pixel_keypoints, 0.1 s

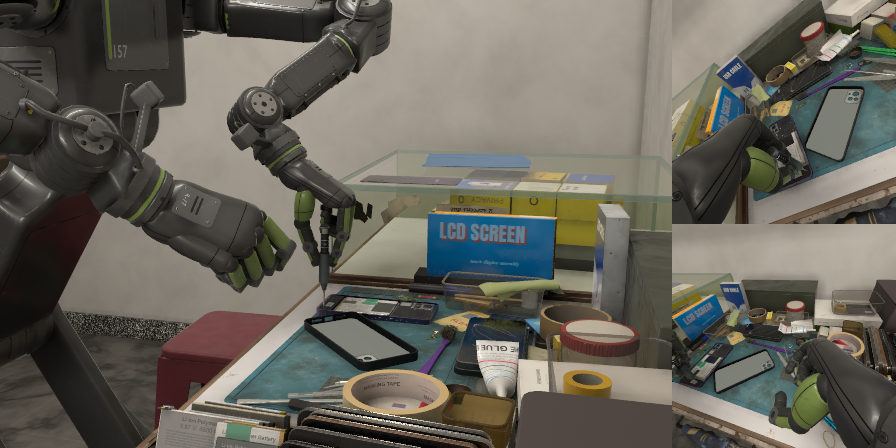R -91 48 800, 20 62 76, 95 5 -30, 16, tips 17 25 107, 17 69 108, 6 44 74, -10 40 66, -21 39 59. L -14 46 1045, 1 99 14, -98 -2 21, 2, tips 17 -34 124, 16 -56 126, 6 -45 62, -10 -44 56, -20 -38 54. Base. Camera 349, -1 -98 -21

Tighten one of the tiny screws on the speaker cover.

R378458500397564501432567499t500499500i500501500m500500499l500500500 L489418500483546499495547500t501482494i504519492m500500500r500500500l501500500 B500500500
